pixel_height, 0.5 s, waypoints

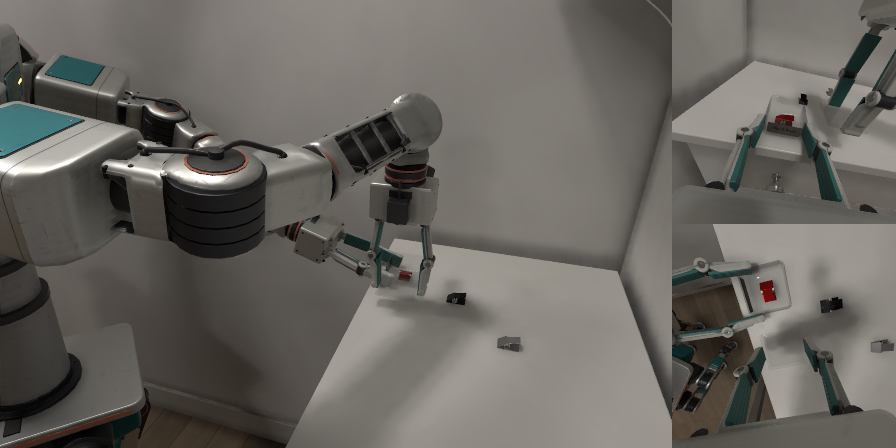R 107 431 706, 0 100 0, 94 0 -33, 66. L 101 467 808, 90 31 -31, -32 0 -95, 63. Camera 485, 0 42 91, 100 0 0

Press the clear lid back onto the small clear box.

R406248067500500500495 L388267018500500500491
